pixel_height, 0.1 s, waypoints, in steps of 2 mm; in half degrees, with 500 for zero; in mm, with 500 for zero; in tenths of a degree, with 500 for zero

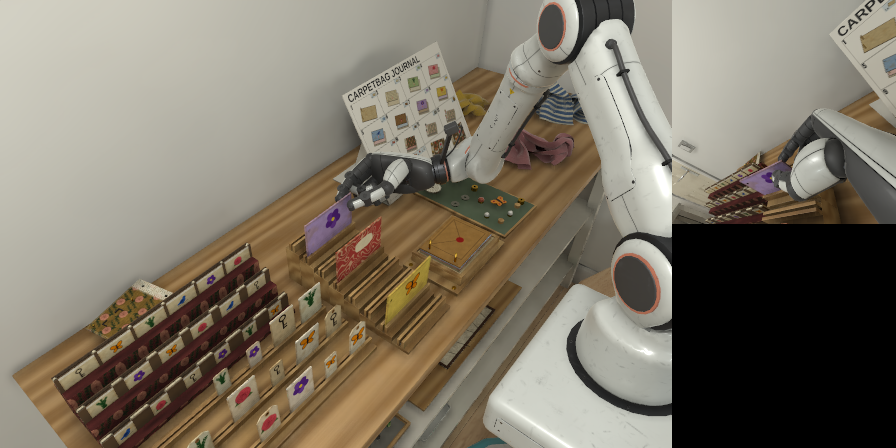R 5 666 865, -74 22 -64, -63 9 77, 3, tips 21 49 176, 22 84 178, 9 62 106, -14 58 94, -30 55 85. Base. Camera 1634, -2 65 76, 100 3 0

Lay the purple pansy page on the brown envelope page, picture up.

R348198484499499499497t500502500i500497500m500500499r500500500l500500499 B500499500
